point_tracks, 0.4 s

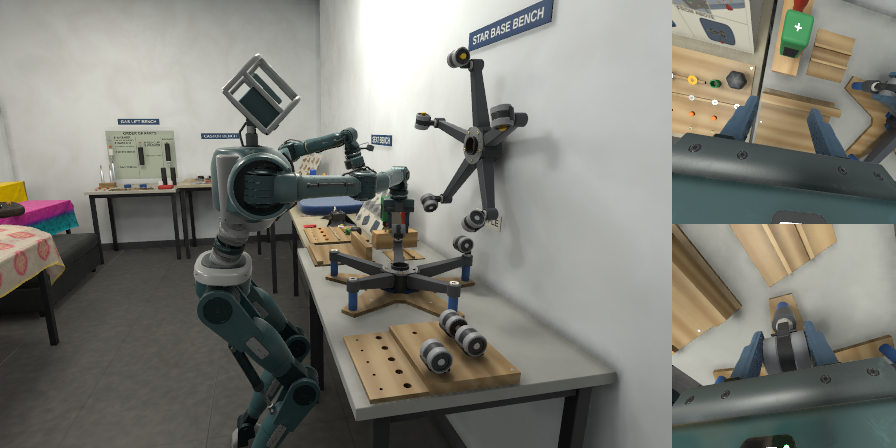R 236 22 1498, 2 97 23, 99 1 -13, 50. L 109 -170 1683, 28 92 28, 20 23 -95, 64. Base. Camera 500, 0 -97 -23
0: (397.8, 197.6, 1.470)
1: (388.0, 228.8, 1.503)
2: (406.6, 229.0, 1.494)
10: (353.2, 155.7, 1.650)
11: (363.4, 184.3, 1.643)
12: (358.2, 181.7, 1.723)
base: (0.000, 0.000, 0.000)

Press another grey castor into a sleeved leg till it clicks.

0: (397.9, 200.2, 1.474)
1: (389.3, 231.4, 1.504)
2: (405.3, 231.6, 1.497)
10: (354.1, 156.0, 1.652)
11: (364.1, 184.7, 1.645)
12: (358.9, 182.1, 1.725)
